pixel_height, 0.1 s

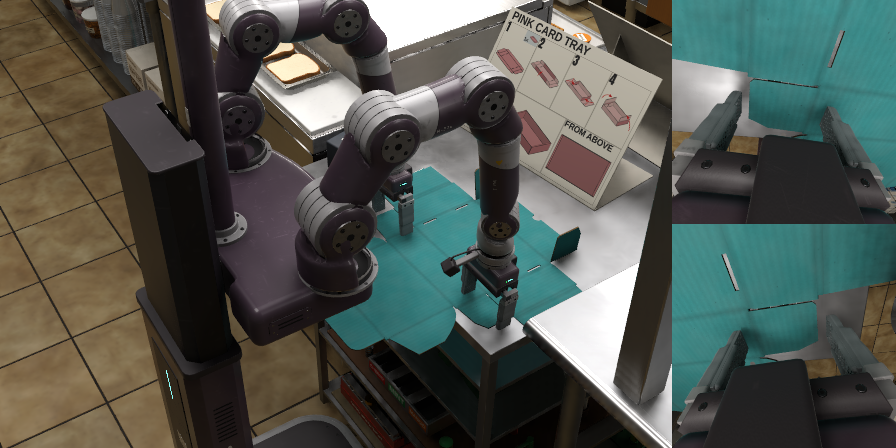R 229 1265 1268, -4 100 6, 52 7 -85, 94. L 66 1267 1535, 4 100 -7, 52 -8 -85, 94. Base. Camera 1287, -3 64 77, 100 4 0

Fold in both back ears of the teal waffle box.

R483304017500500500500 L392219015500500500500 B500500500
